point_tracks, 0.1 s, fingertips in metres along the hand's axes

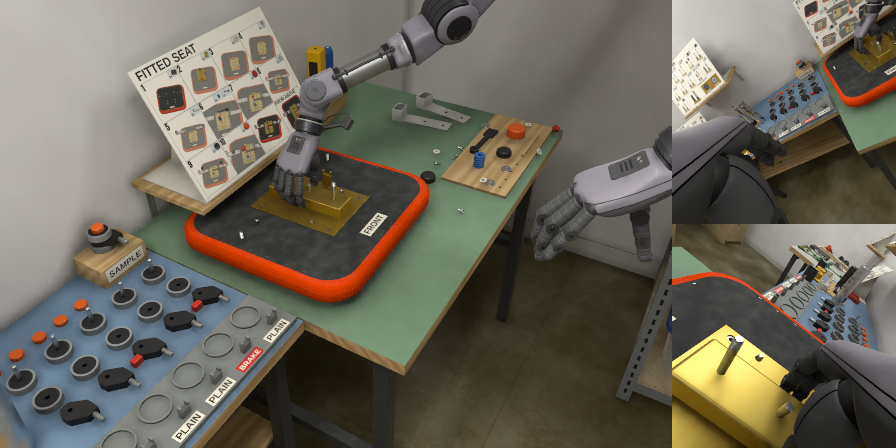R -67 -67 1412, 7 78 63, -49 57 -66, 48, tips 15 14 125, 23 77 125, 5 77 125, -13 77 122, -34 76 109. L 307 26 750, 1 83 55, 97 13 -22, 96, tips 15 12 123, 26 -105 124, 5 -106 125, -16 -106 122, -40 -102 103. Base. Camera 893, -3 -79 -62
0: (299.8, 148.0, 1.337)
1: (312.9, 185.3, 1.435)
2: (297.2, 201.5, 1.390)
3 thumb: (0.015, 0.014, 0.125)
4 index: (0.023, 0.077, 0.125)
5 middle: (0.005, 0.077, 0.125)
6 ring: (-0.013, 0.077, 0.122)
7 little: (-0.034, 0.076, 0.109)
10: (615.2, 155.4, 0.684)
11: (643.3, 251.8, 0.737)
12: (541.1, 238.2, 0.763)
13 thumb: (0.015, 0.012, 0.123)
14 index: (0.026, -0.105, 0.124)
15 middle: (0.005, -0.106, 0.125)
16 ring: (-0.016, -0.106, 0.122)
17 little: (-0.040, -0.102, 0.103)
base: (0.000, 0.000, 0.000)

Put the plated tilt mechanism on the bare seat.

0: (305.4, 150.0, 1.329)
1: (317.0, 189.1, 1.421)
2: (304.9, 202.0, 1.386)
3 thumb: (0.018, 0.055, 0.112)
4 index: (0.021, 0.056, 0.120)
5 middle: (0.005, 0.066, 0.122)
6 ring: (-0.013, 0.072, 0.121)
7 little: (-0.036, 0.072, 0.109)
10: (615.4, 155.3, 0.684)
11: (643.6, 251.8, 0.737)
12: (541.3, 238.2, 0.762)
